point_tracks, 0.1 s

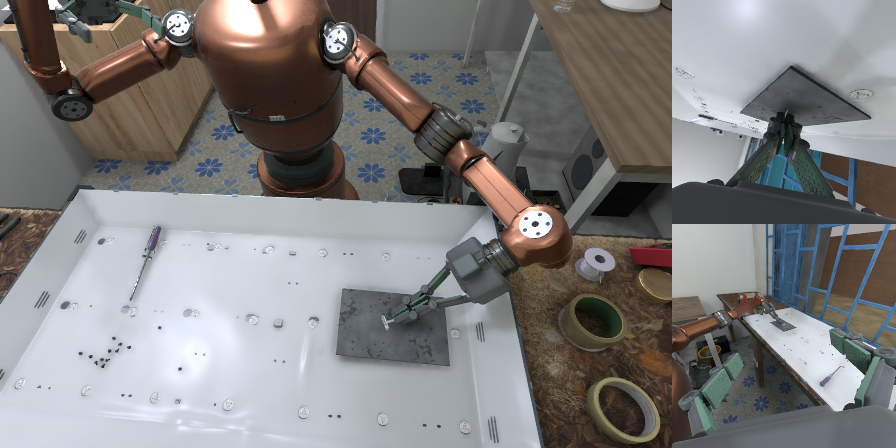R -414 -379 726, 71 66 -23, -61 42 -68, 138. L 125 164 665, -76 56 34, 30 76 -58, 2. Camera 682, -5 -60 -80
0: (94.4, 2.5, 0.754)
1: (164.4, 31.3, 0.779)
2: (85.5, 36.3, 0.672)
10: (460.2, 279.4, 0.625)
11: (405.5, 318.0, 0.659)
12: (400.6, 307.4, 0.671)

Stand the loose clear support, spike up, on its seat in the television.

10: (461.5, 276.1, 0.617)
11: (405.9, 315.1, 0.651)
12: (401.3, 305.1, 0.663)
